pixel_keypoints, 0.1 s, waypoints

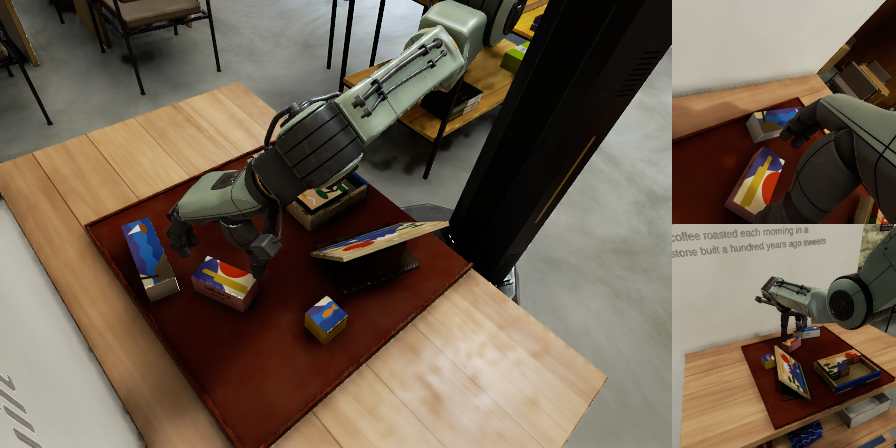R -161 46 606, -10 66 75, -93 -33 16, 94, tips 19 -1 148, 31 112 150, 8 113 150, -13 48 79. Base. Camera 591, 10 -65 -75

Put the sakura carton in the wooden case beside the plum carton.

R376464492419574492352531494t500500500i500499500m500499500r500501500 B500500500
